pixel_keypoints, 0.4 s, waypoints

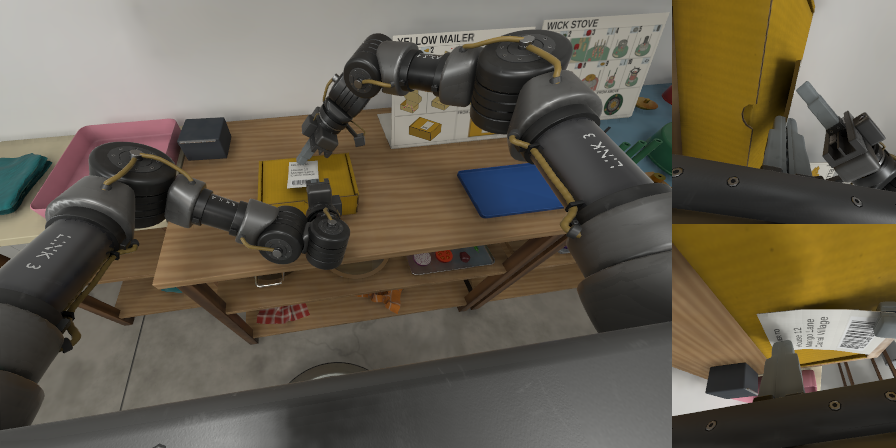R -87 -167 688, -57 50 65, 13 84 -53, 0. L -50 -93 641, -16 -61 78, -2 -79 -62, 0. Base. Head -8 55. Camera 570, 0 -57 -82

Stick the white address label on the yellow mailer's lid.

R491358519465402519467413514 L484484500478433496479448503 B500500500
